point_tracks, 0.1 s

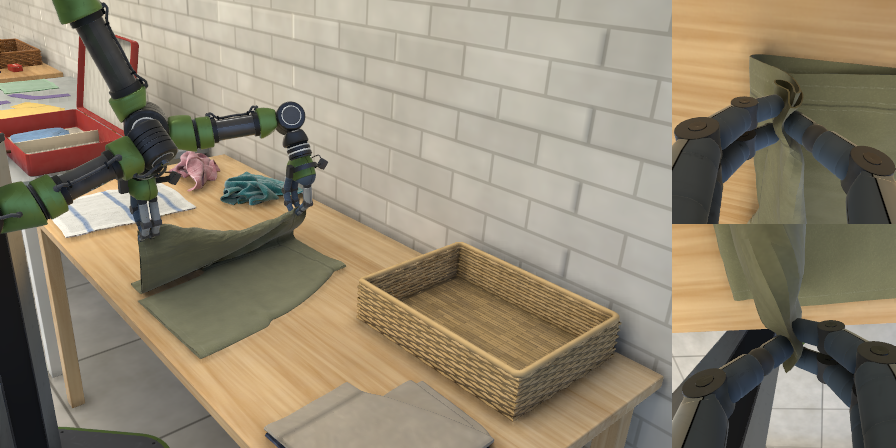R -414 16 1430, -7 88 46, 62 41 -67, 0, tips 0 -2 144, 12 13 146, -12 12 146. L -101 -39 1723, -12 85 52, 61 48 -63, 0, tips 0 8 144, 12 -9 147, -12 -9 146. Base. Camera 777, 2 -91 -41
0: (139.4, 179.4, 1.374)
1: (140.9, 228.3, 1.436)
2: (144.9, 232.2, 1.423)
3: (0.000, -0.002, 0.144)
4: (0.012, 0.013, 0.146)
5: (-0.012, 0.012, 0.146)
10: (300.5, 166.8, 1.660)
11: (298.4, 209.7, 1.716)
12: (294.0, 206.1, 1.729)
13: (0.000, 0.008, 0.144)
14: (0.012, -0.009, 0.147)
15: (-0.012, -0.009, 0.146)
base: (0.000, 0.000, 0.000)

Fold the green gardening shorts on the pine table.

0: (147.2, 188.7, 1.349)
1: (148.8, 237.5, 1.414)
2: (152.9, 241.6, 1.400)
3: (0.000, 0.021, 0.129)
4: (0.012, -0.008, 0.137)
5: (-0.012, -0.007, 0.137)
10: (306.2, 171.1, 1.644)
11: (303.2, 213.6, 1.703)
12: (298.7, 209.8, 1.715)
13: (0.000, -0.018, 0.129)
14: (0.012, 0.013, 0.135)
15: (-0.012, 0.011, 0.136)
